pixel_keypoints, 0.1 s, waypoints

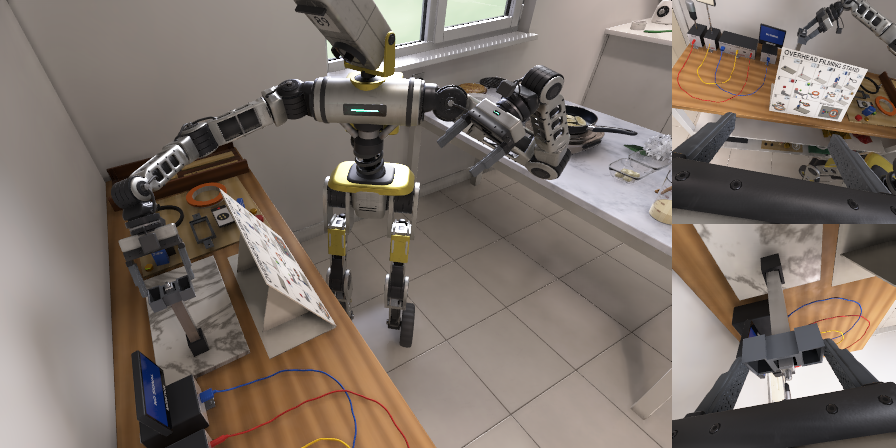R -372 130 810, 31 94 12, 89 -33 33, 88. L 264 -148 788, -73 64 22, -36 -64 68, 110. Base. Camera 849, -5 -77 -64

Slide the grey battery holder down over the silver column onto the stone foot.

R313515507311603510356577506 L667337501 B500500500
